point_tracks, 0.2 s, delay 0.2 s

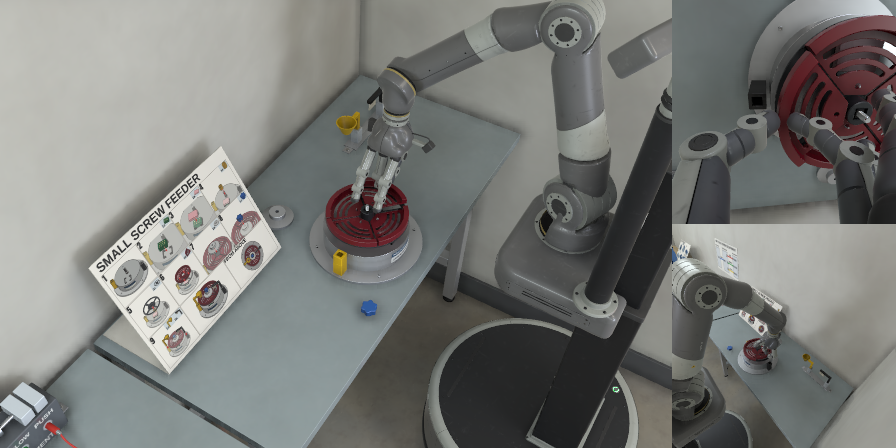R 123 -107 1839, -7 74 67, -54 54 -65, 6, tips 0 -16 175, 30 95 177, 0 13 177, -30 95 177. Base. Camera 1415, 0 -68 -74
0: (391.6, 138.4, 1.758)
1: (388.4, 176.0, 1.847)
2: (383.0, 181.5, 1.830)
3: (0.000, -0.016, 0.175)
4: (0.030, 0.095, 0.177)
5: (0.000, 0.013, 0.177)
6: (-0.030, 0.095, 0.177)
base: (0.000, 0.000, 0.000)

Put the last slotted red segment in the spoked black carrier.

0: (392.0, 144.0, 1.772)
1: (387.8, 181.9, 1.858)
2: (383.7, 186.0, 1.845)
3: (0.000, -0.005, 0.171)
5: (0.000, -0.004, 0.170)
